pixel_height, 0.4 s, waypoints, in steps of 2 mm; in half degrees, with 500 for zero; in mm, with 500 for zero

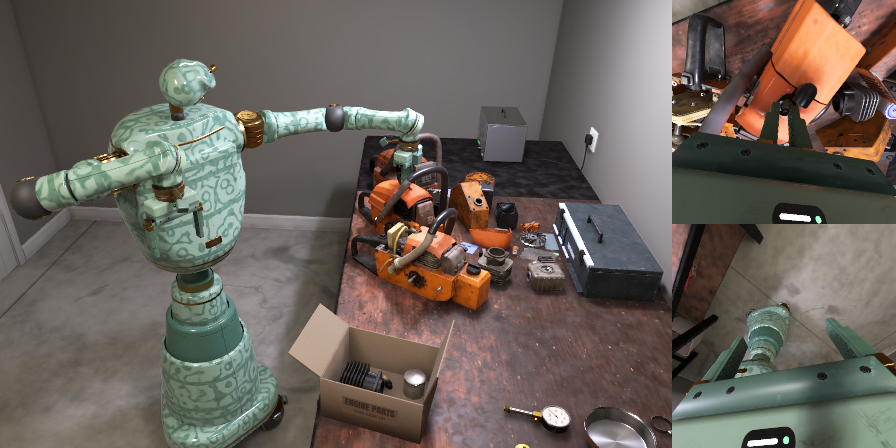R -379 684 1132, 0 100 1, -69 0 -72, 110. L 229 809 1711, 0 100 1, 58 -1 82, 14. Camera 1897, 0 49 87, 100 1 0

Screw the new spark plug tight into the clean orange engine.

R177241607500500500500 L405181545501397499499
